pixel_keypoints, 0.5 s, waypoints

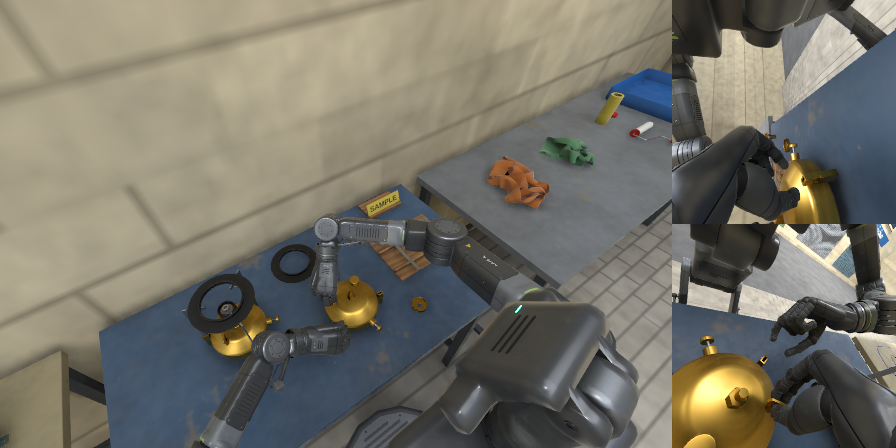R -11 217 931, 5 67 74, -15 74 -66, 4, tips 15 35 125, 24 53 126, 7 54 126, -10 40 66, -21 39 59. L 6 301 867, 29 -3 96, -95 -14 28, 15, tips 15 -26 125, 15 -68 125, 7 -43 74, -10 -40 66, -22 -39 60. Base. Camera 939, -5 -67 -74

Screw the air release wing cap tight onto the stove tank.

R493573502498605496494609507t502512496i499495497m498493496r500500496l500500497 L487688500494658502509663499t499499500i500500500m500500500r500500500l500500500 B500500500
